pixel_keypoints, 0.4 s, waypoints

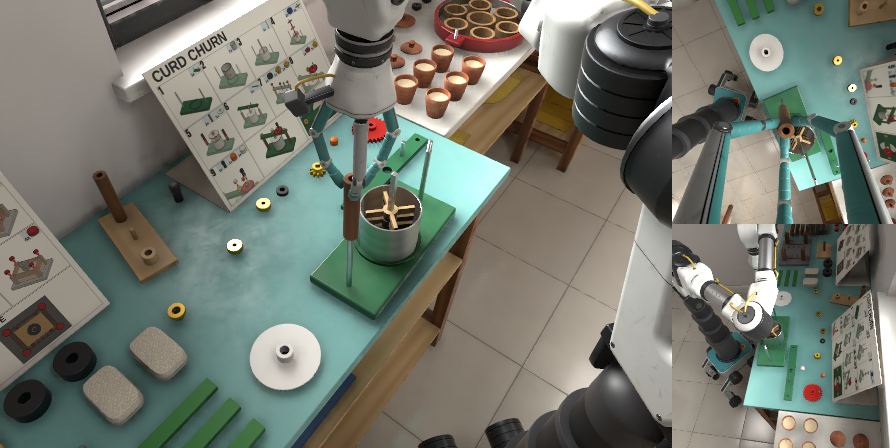R 24 -52 682, -2 62 78, -3 -78 62, 17, tips 0 -13 199, 14 9 199, -12 8 199. Base. Camera 1556, 0 -65 -76

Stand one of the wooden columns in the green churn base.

R521349515517460520516442506t501511496i480488492m514495495 B500500500
